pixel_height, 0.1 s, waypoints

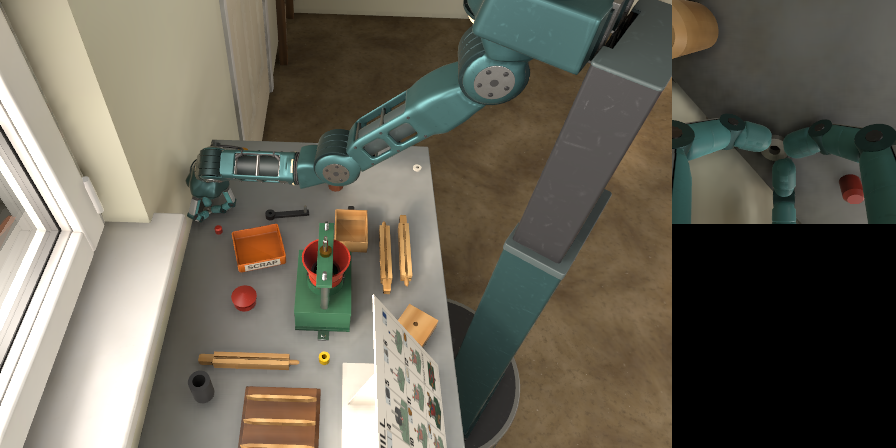R -282 1043 880, -8 100 1, 48 4 -88, 15, tips 0 -20 136, 8 4 136, -17 10 137. Base. Camera 1042, 2 78 63, 100 -3 0

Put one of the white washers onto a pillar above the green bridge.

R210211000500499500485t500504498i499500499m503498498 B500500500
